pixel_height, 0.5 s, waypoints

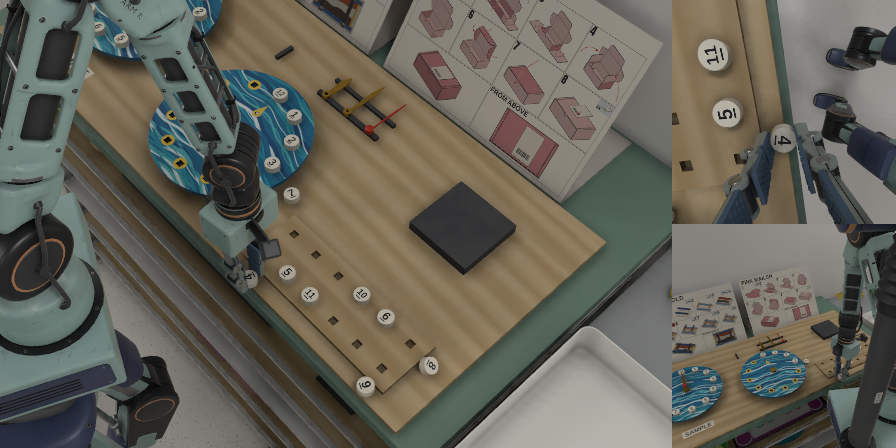R -133 1149 695, -1 100 0, -65 -1 -76, 24. Base. Camera 1192, 0 83 56, 100 0 0

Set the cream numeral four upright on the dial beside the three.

R247255078500484500476 B500500500
